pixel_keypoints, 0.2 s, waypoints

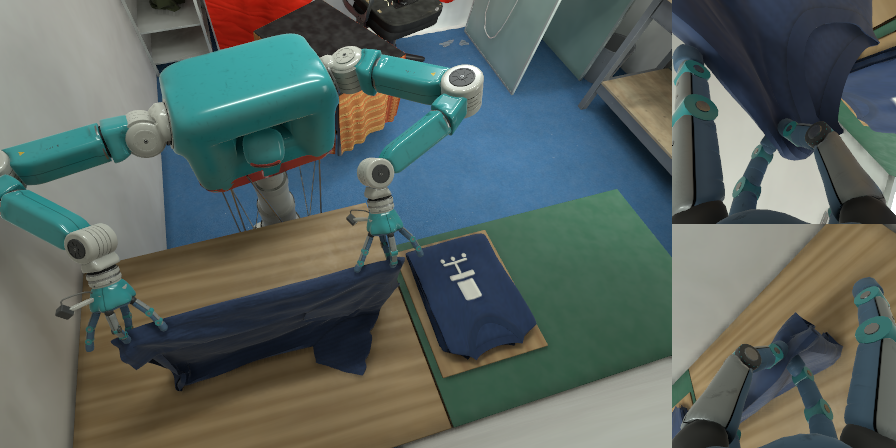R -448 242 811, 20 95 24, -21 -19 96, 0, tips 0 -4 123, 75 0 122, 0 8 123, -75 0 122. L 130 88 901, 20 95 24, -19 -20 96, 0, tips 0 2 122, 83 0 119, 0 -12 123, -75 0 122. Base. Camera 1132, 0 -50 -86

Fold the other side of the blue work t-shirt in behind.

R276584524294661529296654528t500531472i500500500m500458456r500500500 L542479522549547521551550529t500471473i502500499m500542458r500500500 B500500500
